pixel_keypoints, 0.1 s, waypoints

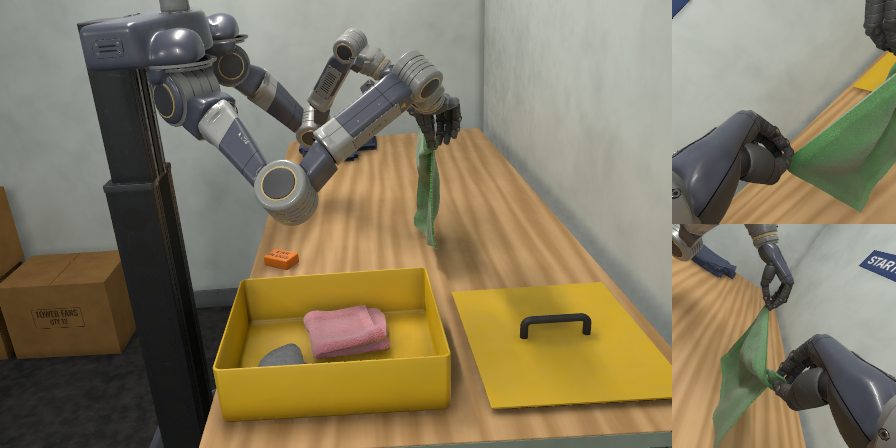R 200 -172 1276, 19 76 62, 31 -65 70, 0, tips 16 41 123, 20 55 125, 4 52 124, -12 50 122, -28 51 110. L 201 -259 1492, 33 90 30, -91 21 35, 0, tips 14 -47 121, 21 -54 125, 4 -52 124, -13 -50 122, -27 -52 109. Base. Camera 639, -8 -92 -38

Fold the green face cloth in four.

R584297502590380499594369501t501513495i500492497m501499499r500500499l500501500 L565266500574341501585337499t502495497i499507497m500501499r500499500l500498500 B500500500
